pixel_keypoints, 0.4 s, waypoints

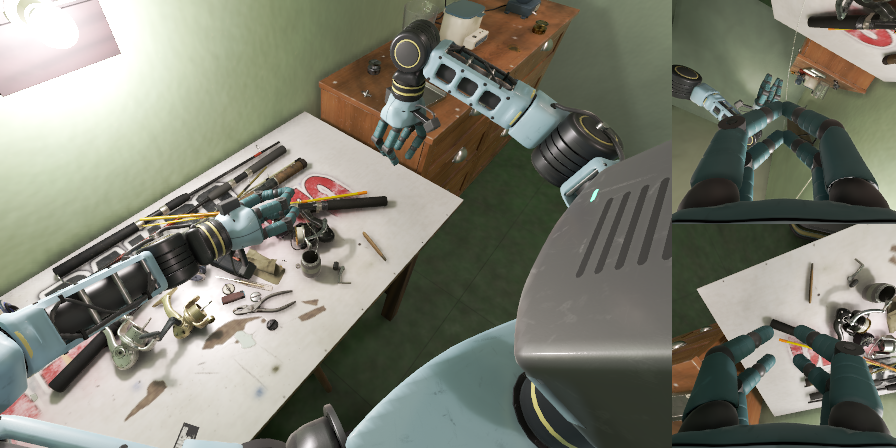R 130 -154 778, -1 65 76, -85 39 -35, 20, tips 19 -18 131, 19 18 131, -19 18 131, -19 -18 131. L -85 -39 650, 71 -42 57, -69 -21 70, 0, tips 19 3 130, 19 -7 131, -19 -6 130, -19 4 131. Camera 734, 3 -63 -78

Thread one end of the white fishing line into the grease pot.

R568315500568386501551396499t500501500i500500500m500500500r500500500 L390505524439460535445459536t500478486i500532477m500531478r500469477
